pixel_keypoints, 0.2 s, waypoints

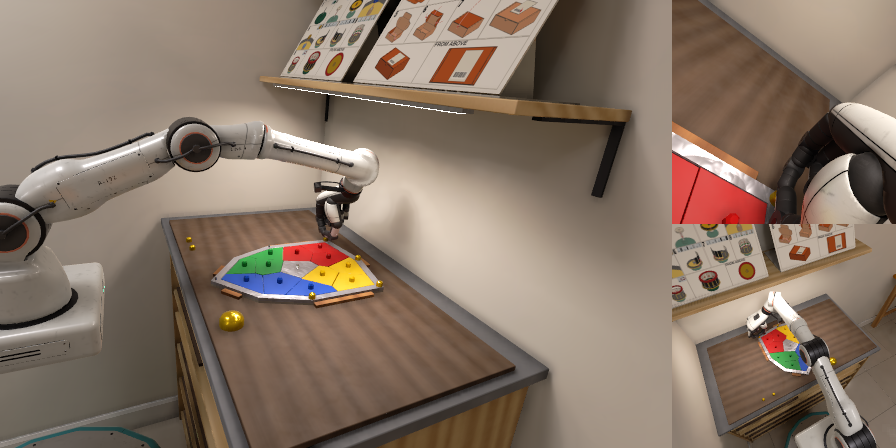R -29 43 1224, -9 92 37, -39 -38 84, 0, tips 24 59 151, 28 73 154, 9 62 95, -14 58 84, -30 58 76. Base. Camera 482, 9 -94 -33

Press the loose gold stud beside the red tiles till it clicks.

R493473504491531503488527503t505527485i506473482m500500496r499501497l500501497 B500500500
